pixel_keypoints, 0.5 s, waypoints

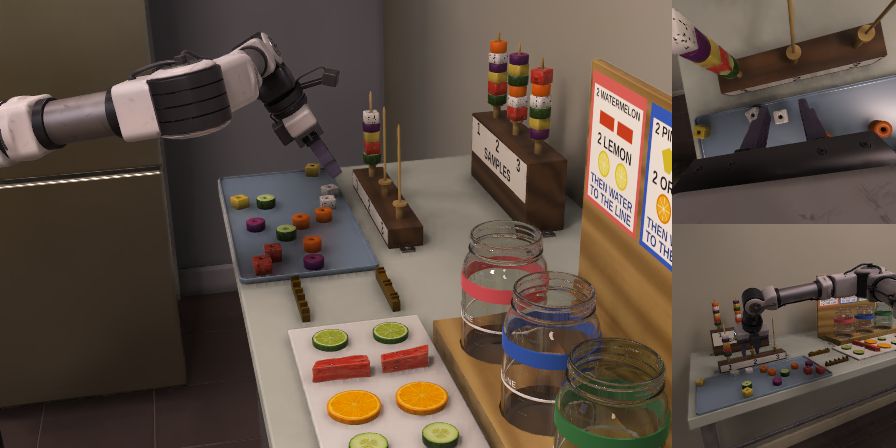R -9 -100 1668, 53 74 41, 18 38 -91, 40. Base. Camera 643, -4 -92 -39

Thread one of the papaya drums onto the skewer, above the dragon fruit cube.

R446367485483442486489461485 B500500500
